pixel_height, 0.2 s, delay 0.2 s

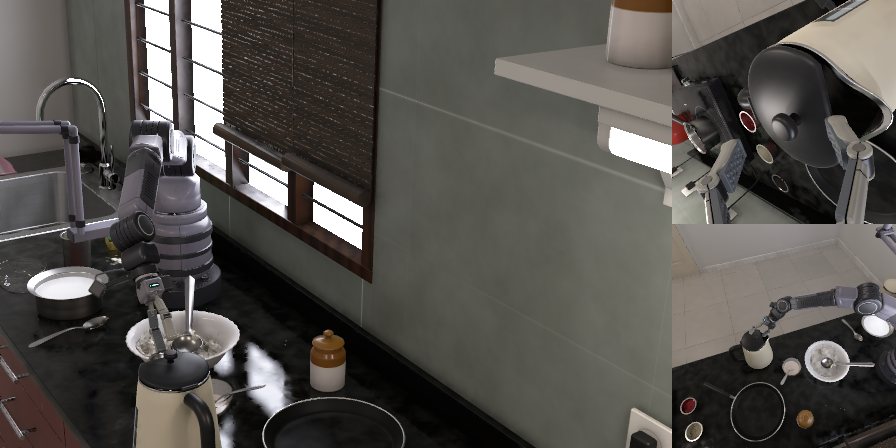R -271 802 1515, 34 74 -58, -37 67 64, 60. Camera 1048, 1 36 93, 100 -2 0

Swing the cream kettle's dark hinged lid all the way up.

R165348228504502503500
